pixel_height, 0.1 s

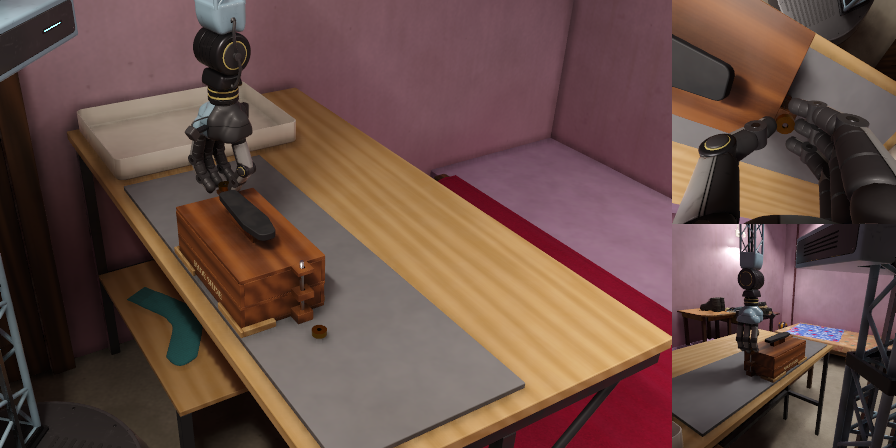R -214 743 1432, -3 100 1, -80 -3 60, 22, tips 0 -22 175, 30 14 176, 0 24 178, -30 14 176. Camera 891, 1 51 86, 100 -2 0

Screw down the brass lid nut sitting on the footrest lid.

R224179149500558500485t500512496i500500500m500489497r500500500
